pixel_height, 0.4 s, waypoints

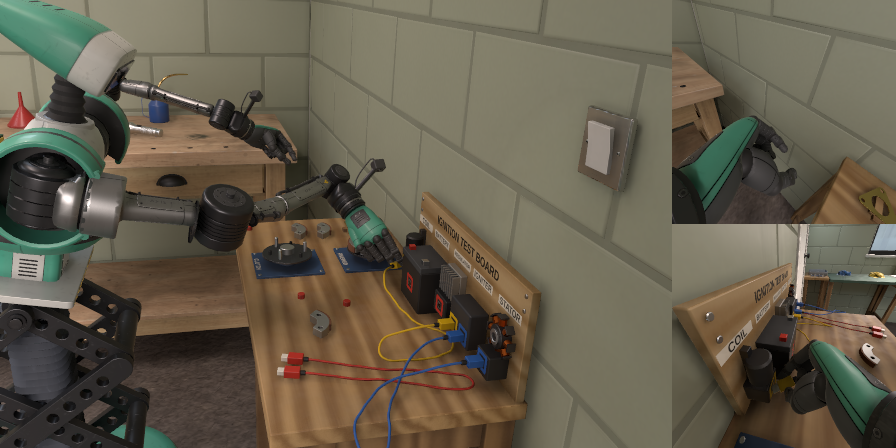R 148 543 1210, 61 79 0, 12 -10 -99, 0, tips -1 41 120, 17 60 126, 7 45 63, -10 43 56, -22 42 51. L -113 455 1670, 67 71 -22, -31 0 -95, 15, tips 14 -26 124, 15 -68 125, 7 -43 74, -10 -41 66, -22 -39 60. Base. Camera 598, 1 36 93, 100 -3 0

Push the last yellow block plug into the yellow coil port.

R398260048502499485500t520520493i505470486m500500499r500500500l500500500 L290158142500500500501t499500500i500500500m500500500r500500500l500500500 B500500500
